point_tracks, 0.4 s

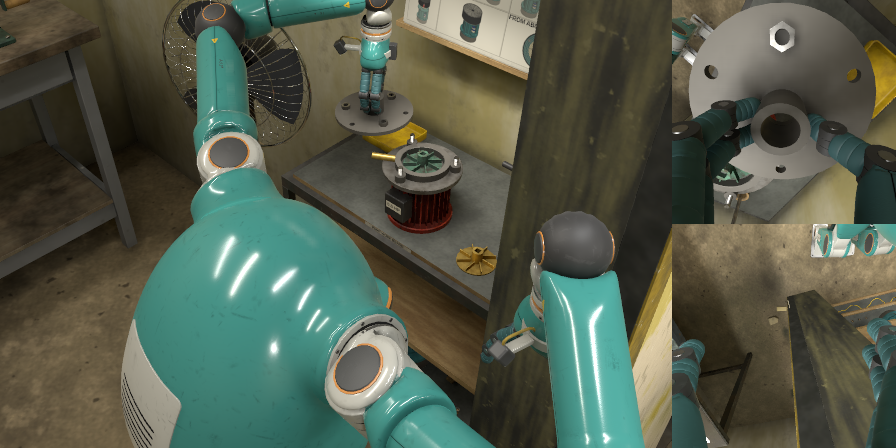R 239 198 856, 3 75 66, -53 -55 64, 126, tips 0 -75 146, 12 74 147, -12 74 147. L 81 -256 1490, 2 75 66, 27 -64 72, 32, tips 0 24 144, 12 -26 147, -12 -24 146. Base. Camera 1024, -3 -75 -66
0: (552.7, 323.5, 0.776)
1: (581.5, 434.9, 0.809)
2: (494.2, 348.7, 0.903)
3: (0.000, -0.075, 0.146)
4: (0.012, 0.074, 0.147)
5: (-0.012, 0.074, 0.147)
10: (374.8, 46.7, 1.411)
11: (376.8, 93.0, 1.509)
12: (371.0, 106.0, 1.472)
13: (0.000, 0.024, 0.144)
14: (0.012, -0.026, 0.147)
15: (-0.012, -0.024, 0.146)
base: (0.000, 0.000, 0.000)

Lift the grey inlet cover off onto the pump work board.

0: (552.7, 324.1, 0.776)
1: (581.5, 435.5, 0.809)
2: (494.2, 349.2, 0.903)
10: (363.4, 73.8, 1.478)
11: (365.0, 118.1, 1.571)
12: (360.9, 127.4, 1.545)
13: (0.000, -0.012, 0.125)
14: (0.012, 0.006, 0.133)
15: (-0.012, 0.005, 0.134)
